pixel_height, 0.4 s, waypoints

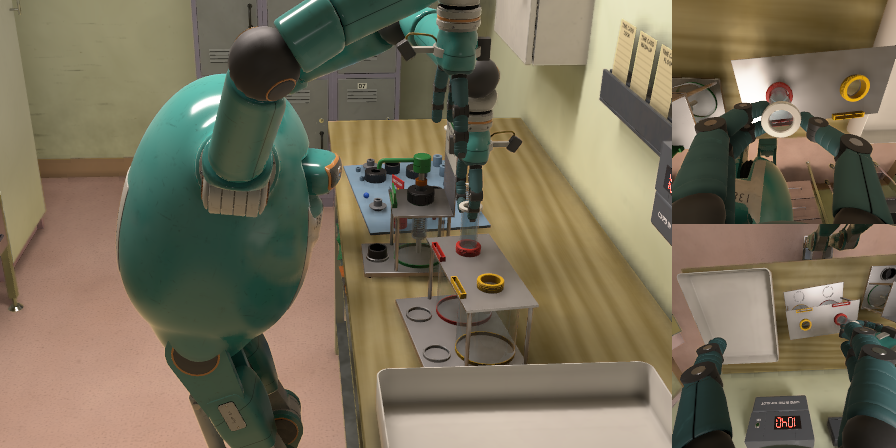R 167 419 1192, 0 100 0, -4 0 100, 126, tips 0 -75 146, 12 74 147, -12 74 147. L 236 640 1401, 1 100 -8, 2 -8 -100, 28, tips 0 23 145, 12 -23 146, -12 -21 146. Base. Camera 868, 0 43 90, 100 0 0

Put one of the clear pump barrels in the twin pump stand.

R451128450 L468232180500500500485t500493498i500507498m500505499 B500500500
